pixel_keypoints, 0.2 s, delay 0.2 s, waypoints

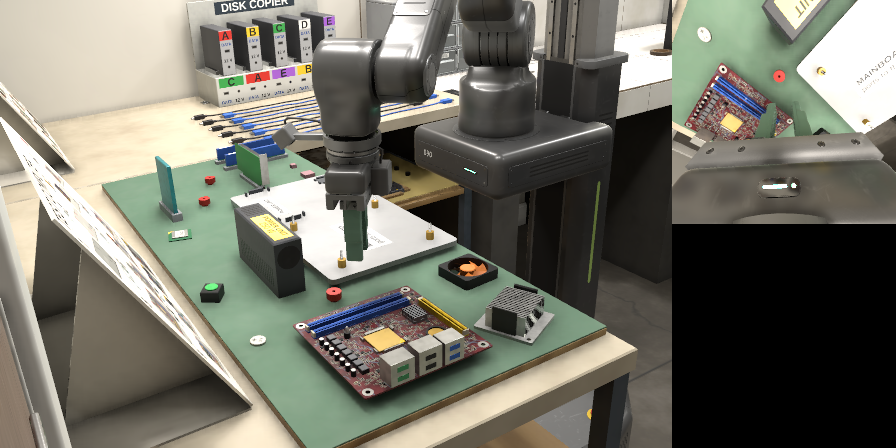R 27 28 893, 6 91 41, 22 -41 88, 22. Base. Camera 483, -6 -91 -41

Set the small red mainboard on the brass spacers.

R549432391559594385545560408 B500500500
